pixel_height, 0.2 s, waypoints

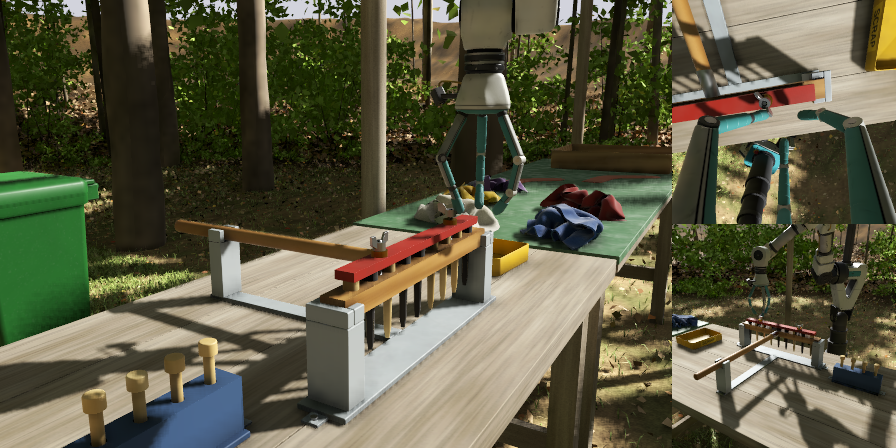R 225 174 928, 0 100 0, 96 0 28, 50, tips 0 -33 200, 26 15 200, -27 15 200. Base. Camera 369, 0 21 98, 100 1 0

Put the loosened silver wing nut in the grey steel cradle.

R478202195500497500499t500501500i500500500m500500500 B500500500
